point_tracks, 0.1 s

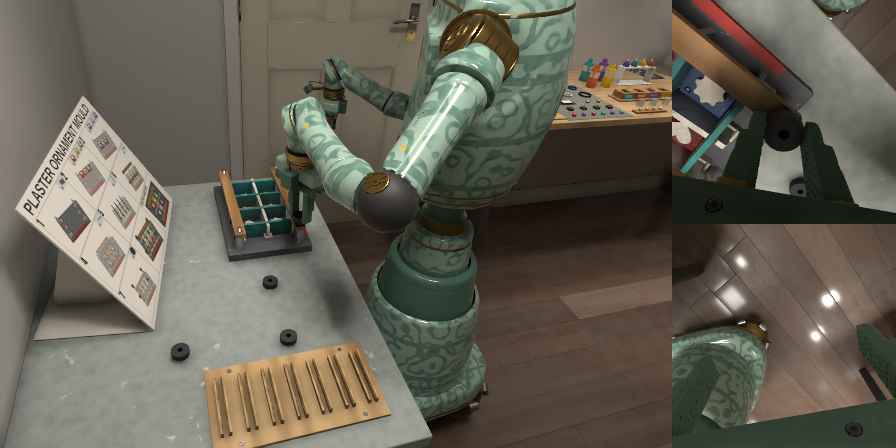R -19 -299 1614, -8 81 58, 13 -56 82, 110. L -75 -22 1038, -8 81 58, 72 45 -53, 28. Base. Camera 679, 8 -81 -58
0: (332.0, 96.7, 1.545)
1: (326.3, 140.3, 1.561)
2: (331.8, 123.9, 1.667)
10: (301.8, 162.2, 0.969)
11: (307.4, 217.6, 1.026)
12: (291.7, 207.6, 1.051)
base: (0.000, 0.000, 0.000)

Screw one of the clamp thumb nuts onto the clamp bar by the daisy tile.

0: (332.1, 96.7, 1.545)
1: (326.3, 140.3, 1.561)
2: (331.8, 123.9, 1.667)
10: (301.6, 164.2, 0.972)
11: (302.4, 216.4, 1.036)
12: (295.9, 212.2, 1.046)
